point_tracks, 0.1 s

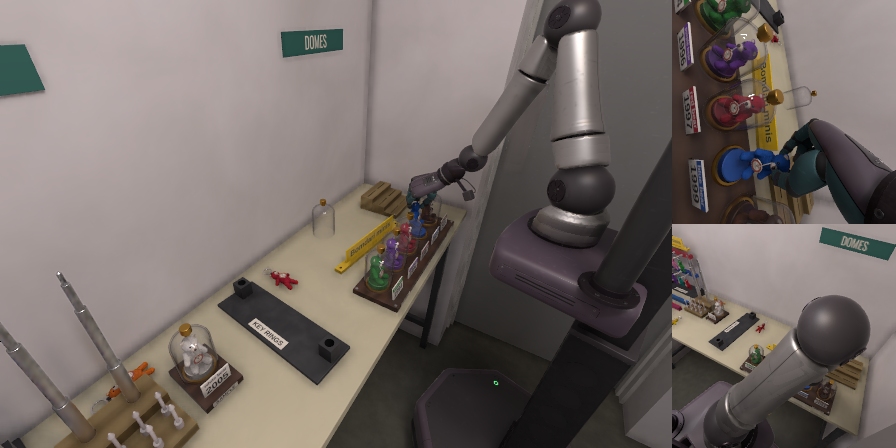R 266 -59 1072, -4 52 86, -100 6 -8, 10, tips 15 29 124, 15 63 125, 6 44 72, -10 40 64, -21 39 58. Base. Camera 1499, 0 -84 -54
0: (425.4, 182.6, 0.970)
1: (419.7, 204.9, 1.074)
2: (410.8, 205.3, 1.071)
3: (0.015, 0.029, 0.124)
4: (0.015, 0.063, 0.125)
5: (0.006, 0.044, 0.072)
6: (-0.010, 0.040, 0.064)
7: (-0.021, 0.039, 0.058)
base: (0.000, 0.000, 0.000)

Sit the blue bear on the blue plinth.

0: (428.6, 187.1, 0.969)
1: (422.1, 207.9, 1.075)
2: (413.8, 208.4, 1.073)
